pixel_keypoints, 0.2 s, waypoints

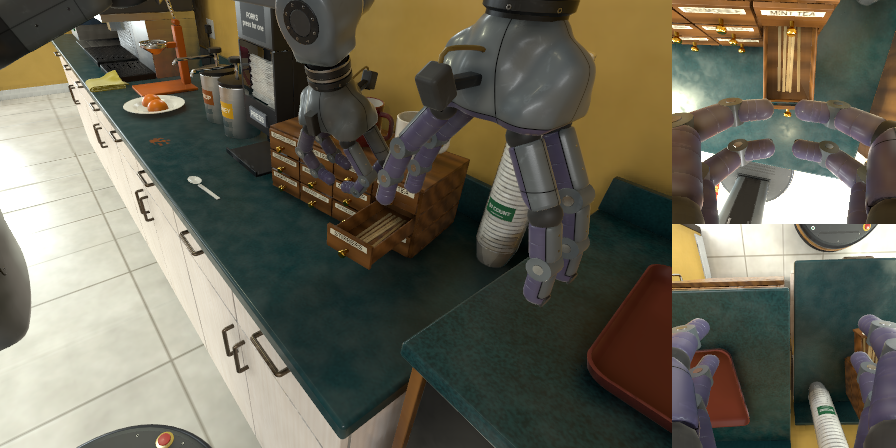R 124 -1 367, -4 81 58, -60 -48 64, 151, tips 22 -87 176, 22 87 176, -22 87 176, -22 -87 176. L 20 -72 636, 15 66 73, 75 41 -52, 18, tips 22 18 156, 22 -19 156, -22 -18 156, -22 18 156. Camera 531, 4 -82 -58

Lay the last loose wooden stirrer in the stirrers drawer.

done
